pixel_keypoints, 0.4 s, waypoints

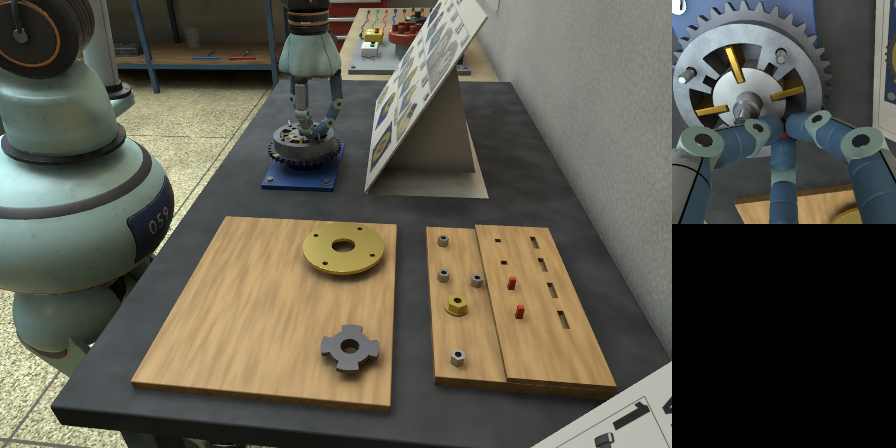R -37 -158 766, 2 84 54, 66 40 -64, 4, tips 0 -10 146, 9 5 147, -9 5 147. Base. Camera 1246, -3 -82 -57

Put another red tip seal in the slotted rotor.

R473242500471352502482358498t500497500i503502500m497502500 B500500500
